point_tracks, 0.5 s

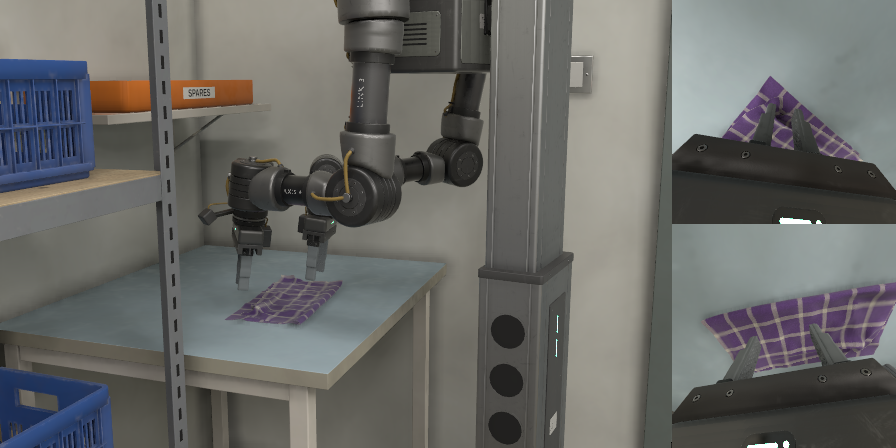R -43 97 1646, -12 97 20, -22 17 -96, 69. L -184 112 1532, -13 95 27, -22 -29 93, 24. Base. Camera 1236, -1 -98 -18
0: (320.9, 213.5, 1.622)
1: (319.4, 264.2, 1.689)
2: (309.3, 273.8, 1.603)
10: (247.5, 221.7, 1.500)
11: (240.2, 276.0, 1.553)
12: (242.7, 284.0, 1.512)
base: (0.000, 0.000, 0.000)

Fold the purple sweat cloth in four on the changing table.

0: (320.8, 222.1, 1.601)
1: (320.5, 272.7, 1.669)
2: (308.6, 283.3, 1.584)
10: (249.5, 228.7, 1.503)
11: (245.2, 282.7, 1.557)
12: (240.4, 290.3, 1.515)
